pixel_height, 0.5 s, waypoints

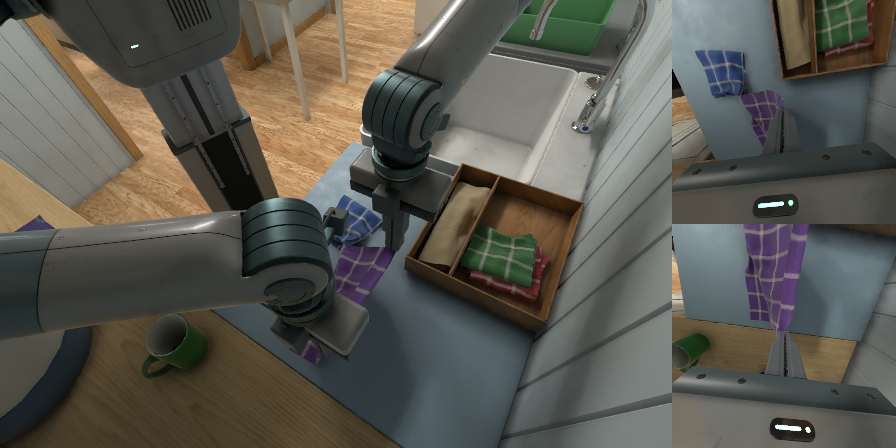R -67 489 143, 0 100 0, 83 0 -55, 2. L 48 488 313, 0 100 -1, 83 0 -55, 2. Base. Camera 669, -9 81 59, 99 11 0

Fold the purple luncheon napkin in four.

R331346173500500500503 L409248177500500500503 B500500500
